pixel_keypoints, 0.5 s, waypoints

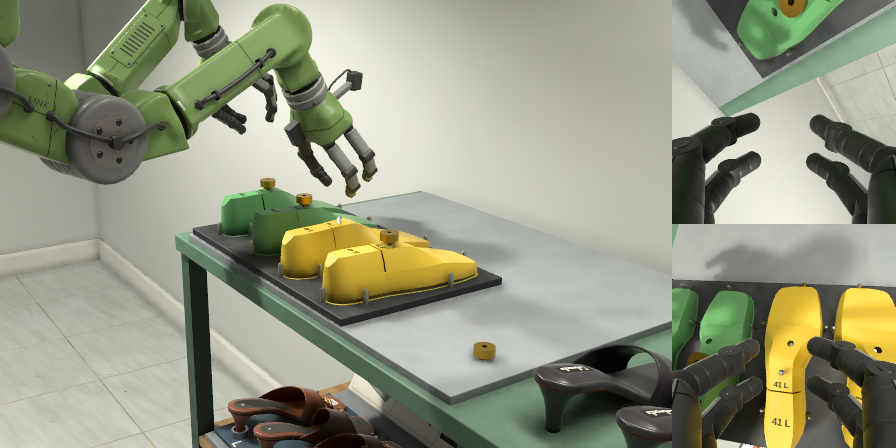R 14 -72 1295, 35 69 63, 64 32 -70, 38, tips 18 -27 147, 18 27 147, -18 27 147, -18 -27 146. L -147 -195 1564, 41 70 58, -91 35 21, 39, tips 18 28 146, 18 -27 147, -18 -28 147, -18 28 146. Base. Camera 474, 0 -96 -29

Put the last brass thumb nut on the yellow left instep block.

R537378403571478392579505374t500499500i500501500m500501500r500499500 L386258500403348501434328500t500500500i500500500m500500500r500500500 B500500500
